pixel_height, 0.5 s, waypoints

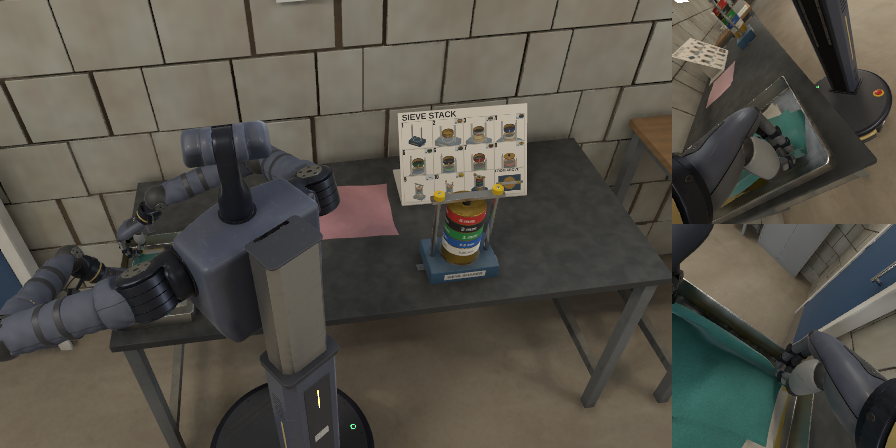R -640 1284 1237, -2 100 0, -99 -2 -14, 0, tips 17 44 122, 24 56 126, 5 51 124, -10 43 56, -22 41 51. L -603 1284 1039, 2 100 0, -99 2 -14, 0, tips 15 -28 123, 20 -44 123, 5 -42 123, -10 -43 56, -22 -42 51. Base. Camera 1324, -2 69 72, 100 3 0

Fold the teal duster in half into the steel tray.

R137253040500500500524t497483503i500510500m502515502r500497510l501498508 L131304041t502481494i499508496m499506496r500500500l500500500 B500500500
